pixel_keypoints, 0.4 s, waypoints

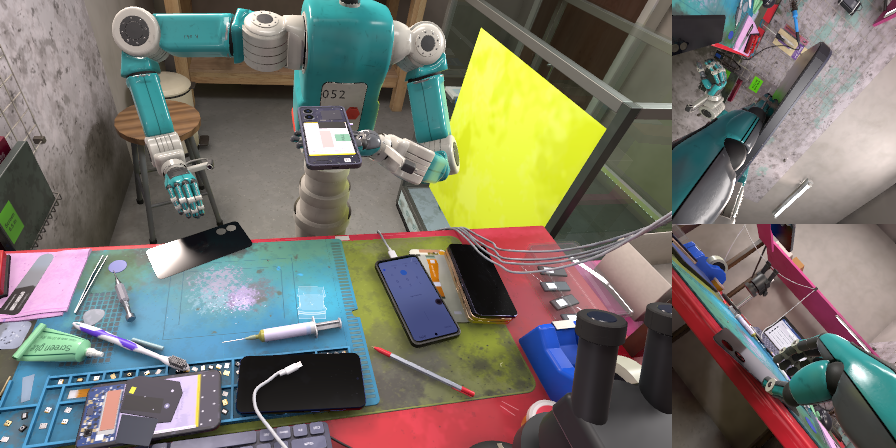R -244 -21 707, 32 95 3, 40 -10 -91, 16, tips 10 18 82, 14 44 83, 3 44 83, -8 45 80, -18 46 72. L -1 -153 562, -38 -62 -69, 91 -38 -16, 19, tips 32 -70 49, 18 -96 63, 2 -101 67, -12 -96 64, -26 -81 56. Camera 1273, 10 -73 -68

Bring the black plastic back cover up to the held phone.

R339407558362495515362481511t500499500i500500500m500499500r500501500l500500500 L526426499512326499485345500t501500501i500500500m500500501r500500499l499501501
